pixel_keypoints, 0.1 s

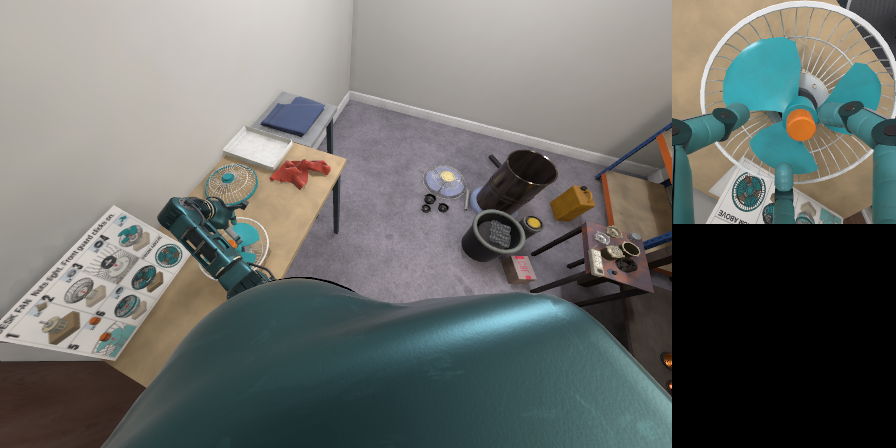R -354 30 790, 0 49 87, -15 86 -48, 68, tips 0 -42 152, 37 21 152, -37 21 152. Base. Camera 919, 0 -49 -87

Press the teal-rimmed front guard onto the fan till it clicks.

R377484501398497498389528504t500500500i500500500m500500500 B500500478
